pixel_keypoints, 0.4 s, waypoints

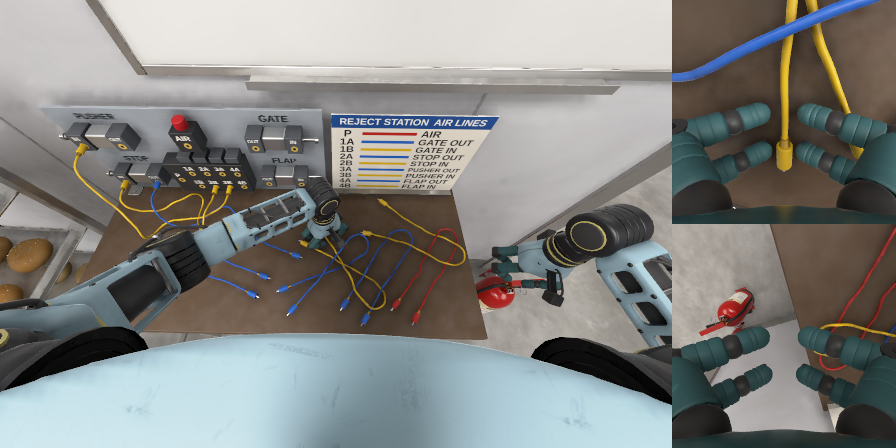R 391 113 557, 0 47 88, -95 -28 15, 20, tips 19 -18 109, 19 18 109, -19 18 109, -19 -18 109. L -31 44 752, 1 47 88, -85 47 -25, 19, tips 18 17 108, 19 -18 108, -19 -18 108, -19 18 108. Base. Head 1 62. Camera 676, 0 -47 -88

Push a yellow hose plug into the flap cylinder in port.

R714545501685578500662569502t500499499i500500500m500500500r500500500 L487492506485525507492518503t500493501i500507501m500507501r500494501 B500500500
